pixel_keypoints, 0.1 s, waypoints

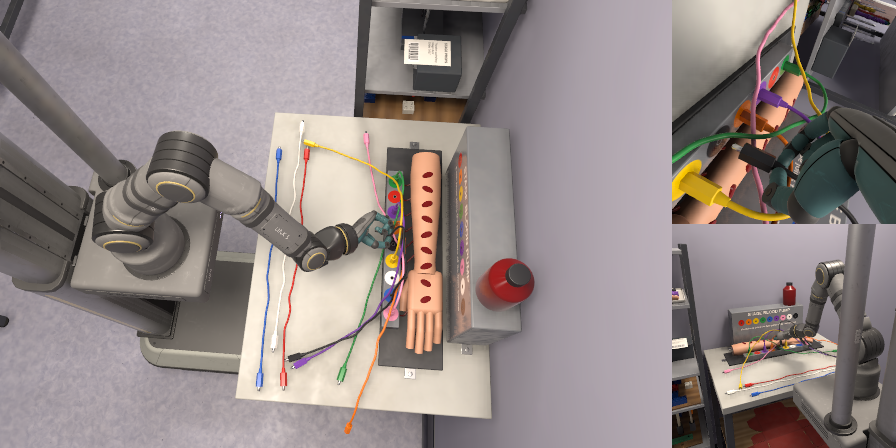R 126 28 1041, 86 36 36, 24 -91 34, 0, tips 15 31 91, 16 46 92, 5 37 53. Base. Camera 1901, -1 -35 -94

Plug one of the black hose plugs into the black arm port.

R517487509t501506497i501495497m500500500 B500500500
